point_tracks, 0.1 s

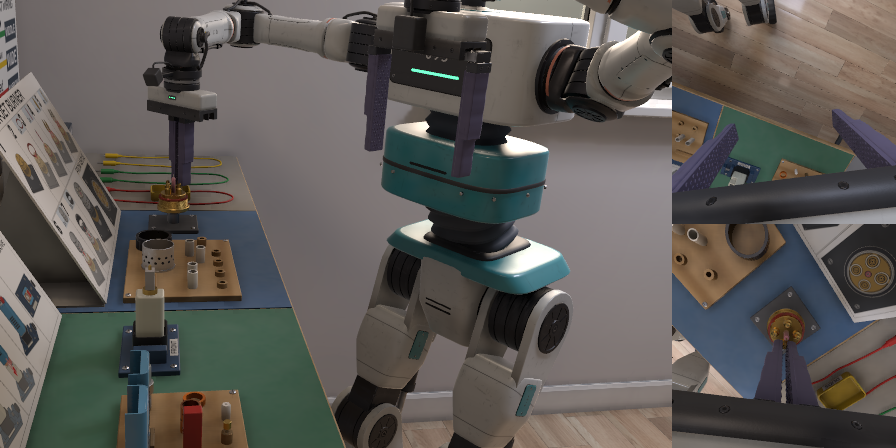R -288 -86 1393, -8 95 32, -84 -23 49, 6. L 96 -86 902, -8 95 32, 68 28 -67, 128. Base. Camera 1323, 8 -95 -32
0: (180.7, 112.9, 1.355)
1: (185.2, 178.3, 1.387)
2: (175.0, 175.5, 1.400)
10: (426.2, 50.1, 0.863)
11: (463.9, 166.0, 0.852)
12: (370.8, 139.1, 0.951)
base: (0.000, 0.000, 0.000)

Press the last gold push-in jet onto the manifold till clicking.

0: (180.1, 111.9, 1.354)
1: (188.1, 178.3, 1.382)
2: (171.1, 173.7, 1.403)
10: (426.6, 50.7, 0.863)
11: (464.3, 166.6, 0.852)
12: (371.1, 139.6, 0.951)
